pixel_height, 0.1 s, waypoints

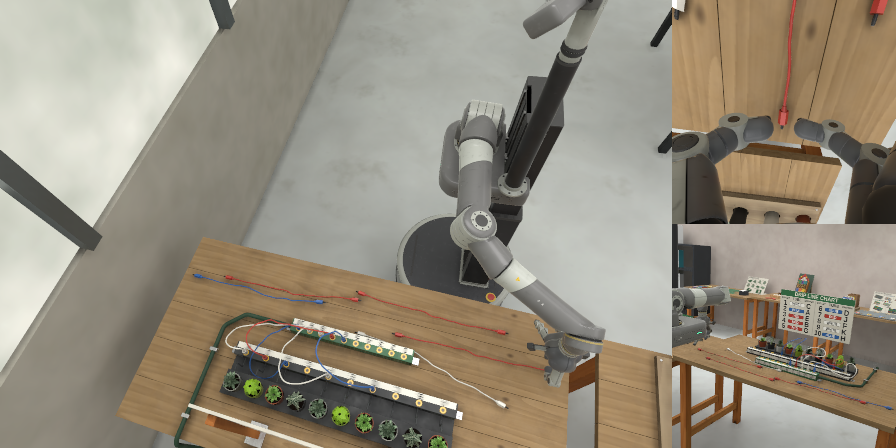R 532 1461 303, -3 100 -4, 21 4 98, 20, tips 0 -23 157, 30 125 157, 0 20 160, -30 124 157. Base. Camera 1547, -8 86 50, 100 9 0

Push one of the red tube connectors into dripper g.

R553366062499500499499t500499500i500500500m500500500r500500501
